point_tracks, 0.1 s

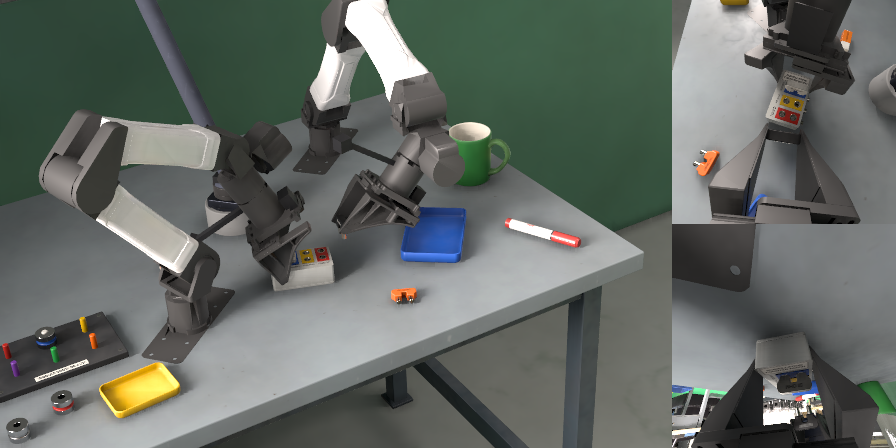R -92 72 1826, 54 68 49, -14 -50 85, 60. L 10 -3 1811, -54 82 19, -30 -40 87, 39. Camera 1018, -7 -86 -51
0: (235.5, 216.7, 1.767)
1: (280.9, 280.5, 1.792)
2: (275.9, 254.4, 1.860)
10: (381.9, 159.5, 1.788)
11: (335.4, 213.9, 1.836)
12: (346.5, 228.4, 1.785)

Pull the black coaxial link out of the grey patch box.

0: (235.5, 216.8, 1.767)
1: (281.2, 283.3, 1.786)
2: (275.5, 252.3, 1.867)
10: (402.2, 150.7, 1.803)
11: (358.0, 208.6, 1.841)
12: (370.9, 220.0, 1.800)
